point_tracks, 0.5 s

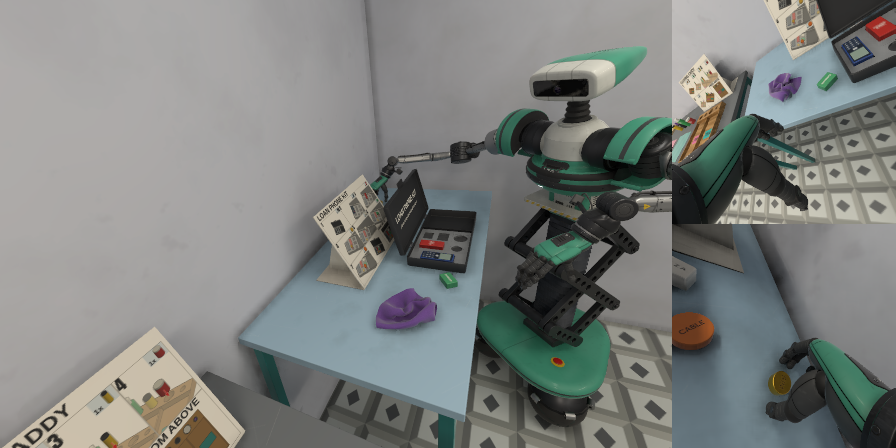R 233 -120 1648, 15 88 44, -94 27 -22, 62, tips 15 8 125, 24 85 126, 6 85 126, -10 40 66, -22 39 59. L 527 136 769, 15 89 43, 98 -8 -17, 96, tips 15 12 123, 21 -106 124, 4 -106 125, -13 -107 122, -28 -104 102. Base. Camera 669, -15 -89 -44
0: (376.1, 179.6, 1.595)
1: (385.1, 198.7, 1.657)
2: (371.3, 202.6, 1.639)
3: (0.015, 0.008, 0.125)
4: (0.024, 0.085, 0.126)
5: (0.006, 0.085, 0.126)
6: (-0.010, 0.040, 0.066)
7: (-0.022, 0.039, 0.059)
10: (552.0, 235.5, 0.717)
11: (570.2, 276.0, 0.759)
12: (519.5, 278.3, 0.779)
13: (0.015, 0.012, 0.123)
14: (0.021, -0.106, 0.124)
15: (0.004, -0.106, 0.125)
16: (-0.013, -0.107, 0.122)
17: (-0.028, -0.104, 0.102)
base: (0.000, 0.000, 0.000)

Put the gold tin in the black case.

0: (376.1, 179.6, 1.595)
1: (382.4, 199.5, 1.653)
2: (374.0, 201.8, 1.643)
3: (0.015, 0.025, 0.125)
4: (0.024, 0.068, 0.126)
5: (0.006, 0.068, 0.126)
7: (-0.021, 0.039, 0.059)
10: (552.0, 235.5, 0.717)
11: (570.2, 276.0, 0.759)
12: (519.4, 278.3, 0.779)
